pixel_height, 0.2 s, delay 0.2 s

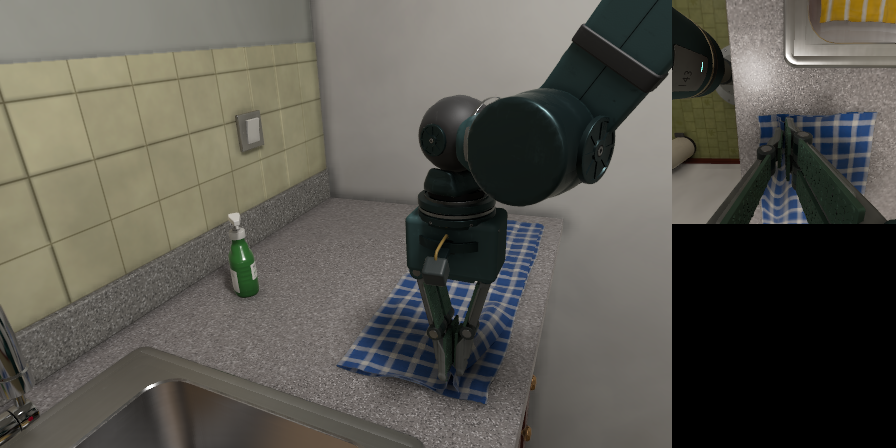R 130 407 516, 1 100 0, -87 1 49, 2. Camera 454, -3 36 93, 100 8 0

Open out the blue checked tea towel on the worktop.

R445341067500500501498
